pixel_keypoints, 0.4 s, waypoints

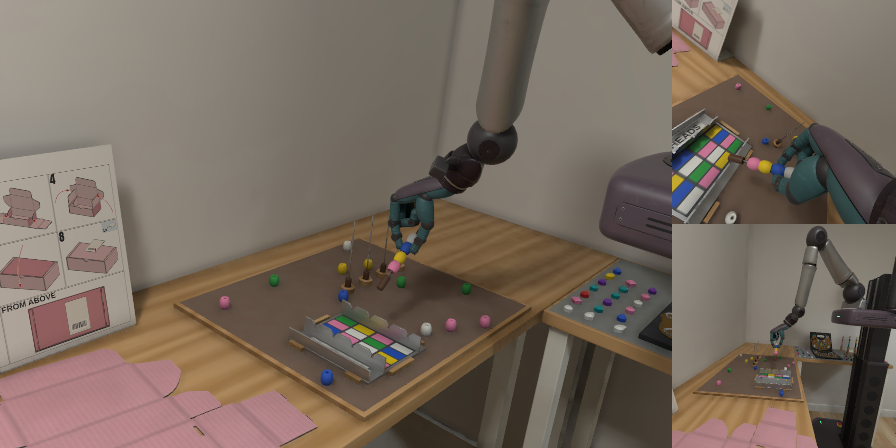R 121 34 1177, -11 94 33, -77 -29 57, 6, tips 15 31 124, 16 58 125, 7 45 63, -10 42 56, -22 42 51. Base. Camera 593, 9 -93 -35

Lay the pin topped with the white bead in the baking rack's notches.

R591509476568614440558608438t503514496i502487495m500500501r500500500l501499501 B500500500
